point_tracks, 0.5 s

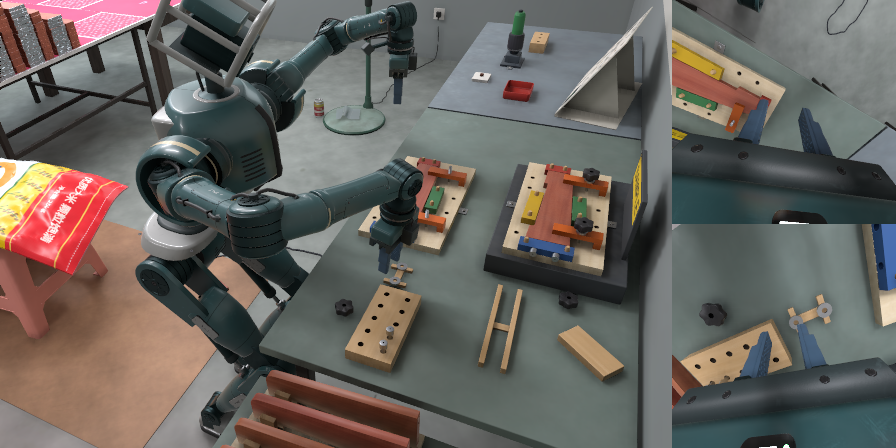R 111 76 1135, -5 76 65, 57 -51 64, 35. L 167 -346 1475, 3 80 60, 14 -60 79, 41. Base. Camera 1605, -3 -80 -60
0: (395.3, 215.5, 1.057)
1: (381.6, 267.5, 1.118)
2: (395.1, 252.6, 1.153)
10: (398.8, 50.4, 1.403)
11: (397.6, 89.8, 1.499)
12: (396.4, 99.3, 1.451)
base: (0.000, 0.000, 0.000)

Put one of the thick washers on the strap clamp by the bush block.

0: (399.7, 224.2, 1.091)
1: (393.7, 277.2, 1.144)
2: (402.2, 260.8, 1.184)
10: (398.7, 50.3, 1.403)
11: (397.5, 89.7, 1.499)
12: (396.3, 99.2, 1.451)
